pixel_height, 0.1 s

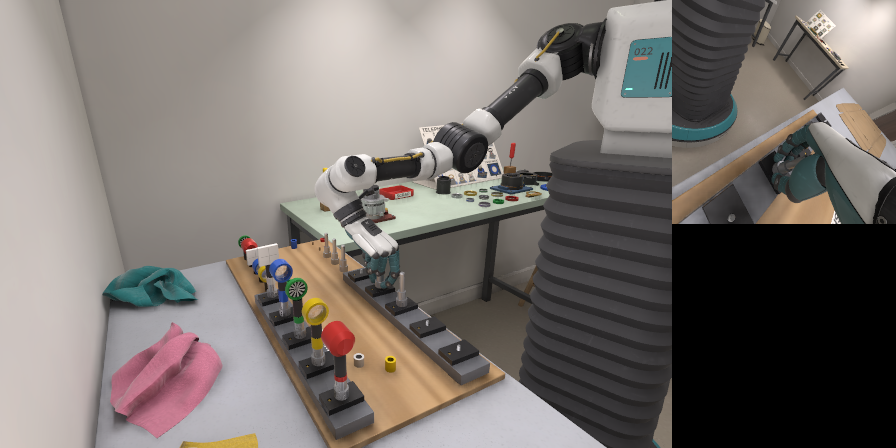R 81 395 746, 0 100 0, 78 0 -62, 13, tips 15 32 124, 24 59 125, 6 61 125, -10 43 56, -22 42 51. Base. Camera 459, -1 34 94, 100 4 0

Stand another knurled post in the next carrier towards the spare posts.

R380278064500500500487t501514496i499495498m500491496r500500500l500500501 B500500500
